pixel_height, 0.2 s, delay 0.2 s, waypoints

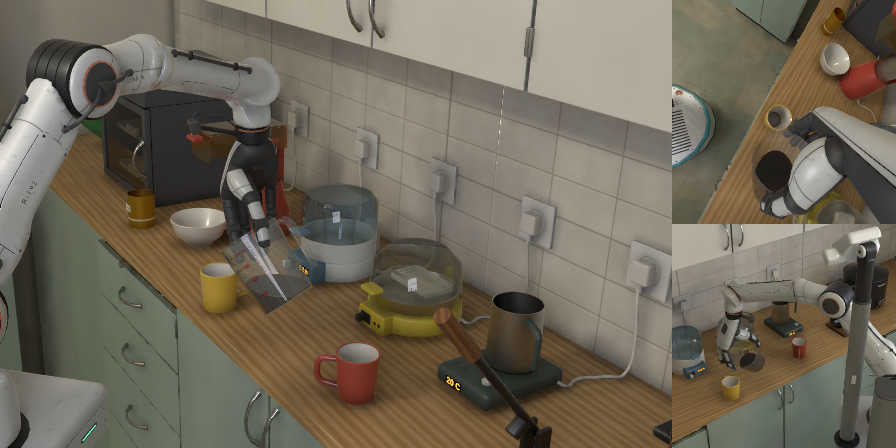R -131 634 1539, 27 83 -48, -33 55 77, 113, tips 21 4 177, 30 145 178, 5 133 178, -18 134 173, -39 133 153. Camera 797, 1 36 93, 100 -3 0

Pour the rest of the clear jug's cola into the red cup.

R249239166493504488486t501529499i500485504m500486499r500500500l499502499
